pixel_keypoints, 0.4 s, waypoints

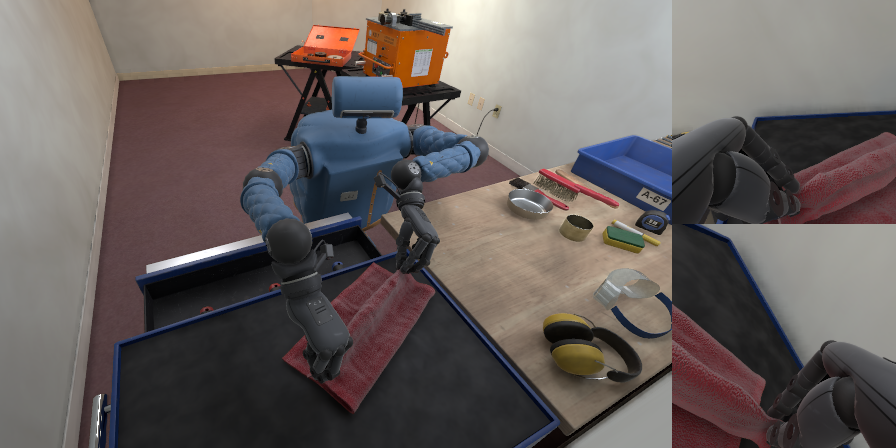R -23 239 549, -17 89 42, 68 41 -60, 0, tips 15 33 124, 24 50 125, 6 49 125, -14 43 56. L 152 92 731, -38 92 10, -64 -34 68, 0, tips 16 -38 125, 24 -54 126, 6 -54 125, -14 -42 56. Camera 715, 3 -77 -64

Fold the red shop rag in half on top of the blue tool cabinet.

R486624548473700541479709547t504524491i499488495m500489494r500500501 L578487536t504475490i499516494m500511494r500500500
